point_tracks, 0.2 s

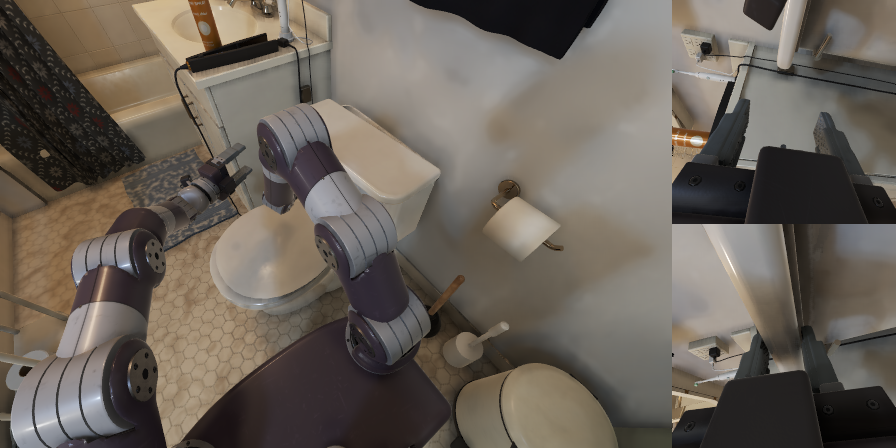R -44 -215 788, 42 -68 60, -8 63 77, 36. L -261 -180 760, 49 -69 53, -2 60 80, 69. Camera 804, 0 -59 -81
0: (299.3, 172.4, 0.717)
1: (320.1, 140.3, 0.767)
2: (319.5, 156.6, 0.810)
10: (209.9, 185.0, 0.697)
11: (245.5, 170.4, 0.796)
12: (237.3, 145.4, 0.725)

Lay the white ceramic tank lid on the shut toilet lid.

0: (298.4, 172.2, 0.715)
1: (319.3, 135.7, 0.755)
2: (318.7, 159.6, 0.818)
10: (209.9, 185.0, 0.696)
11: (245.5, 170.4, 0.795)
12: (237.3, 145.3, 0.724)
